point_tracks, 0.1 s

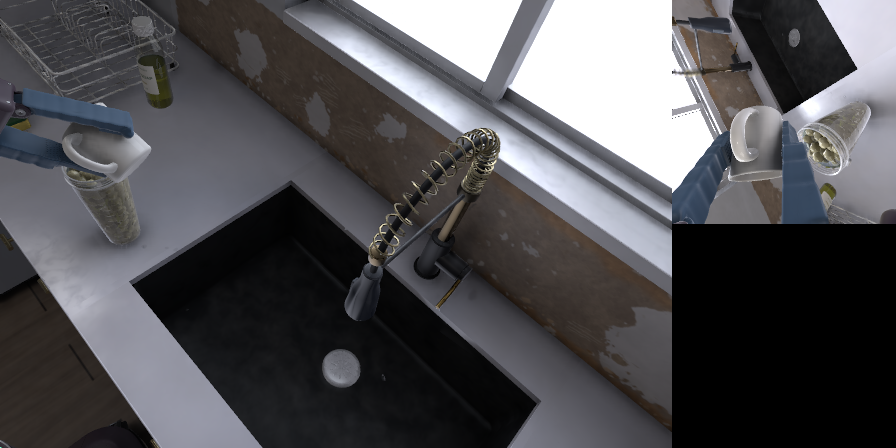R -367 -94 697, 63 21 75, -71 54 45, 81. Camera 1714, 12 -59 -80
0: (9.4, 135.1, 0.607)
1: (115.6, 142.4, 0.674)
2: (84.8, 181.4, 0.719)

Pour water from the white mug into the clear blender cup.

0: (8.8, 134.9, 0.606)
1: (113.7, 144.0, 0.676)
2: (85.9, 179.5, 0.717)
